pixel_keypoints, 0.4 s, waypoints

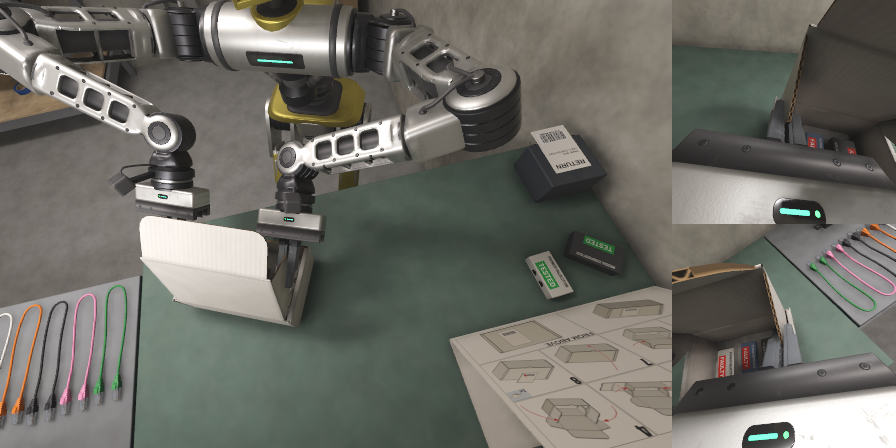R -293 50 547, -11 95 28, -97 -16 16, 2. L -87 98 524, -11 99 2, -98 -12 13, 2. Base. Camera 641, -8 -40 -91

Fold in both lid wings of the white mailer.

R348440566355538527335533531 L465483560448577527458580527
